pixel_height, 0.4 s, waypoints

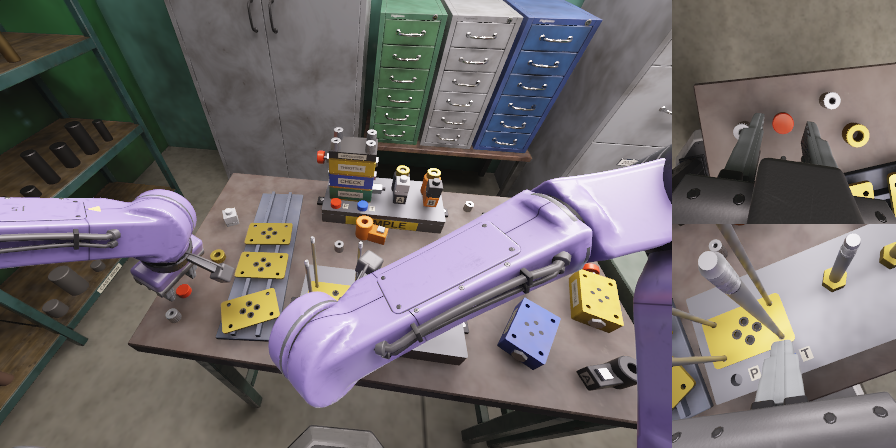R 23 439 189, 17 86 48, 94 0 -33, 0. L -296 463 270, -33 93 15, 41 0 91, 42. Base. Camera 515, 0 74 67, 100 0 0

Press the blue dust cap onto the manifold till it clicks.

R349322061501500500500 L177281052 B500500500
